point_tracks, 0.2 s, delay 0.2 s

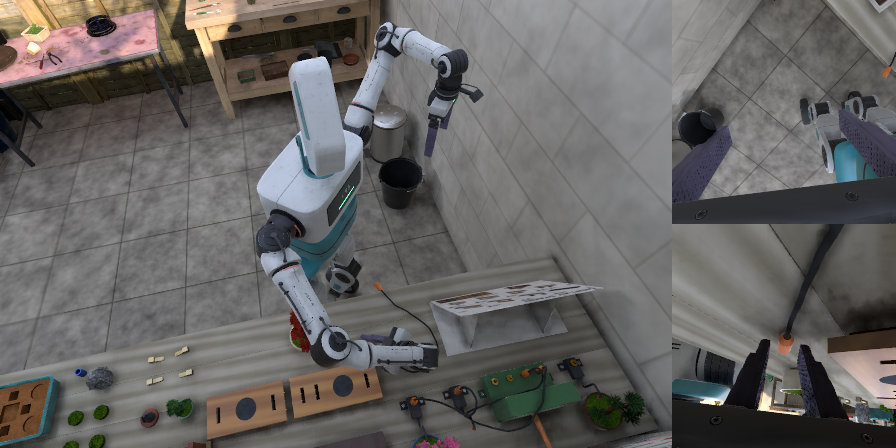R 89 400 1229, -65 11 75, -44 75 -49, 34. L 320 -272 1170, 6 56 83, -48 74 -47, 128. Base. Camera 1273, -6 -56 -83
0: (388.8, 348.1, 1.139)
1: (364.7, 335.5, 1.242)
2: (358.2, 350.2, 1.216)
10: (442.3, 106.5, 1.071)
11: (426.9, 152.7, 1.136)
12: (443.4, 123.3, 1.205)
base: (0.000, 0.000, 0.000)

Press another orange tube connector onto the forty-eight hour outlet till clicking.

0: (386.7, 348.7, 1.149)
1: (361.1, 340.1, 1.245)
2: (358.3, 346.4, 1.234)
10: (442.4, 106.5, 1.071)
11: (427.0, 152.6, 1.136)
12: (443.4, 123.3, 1.205)
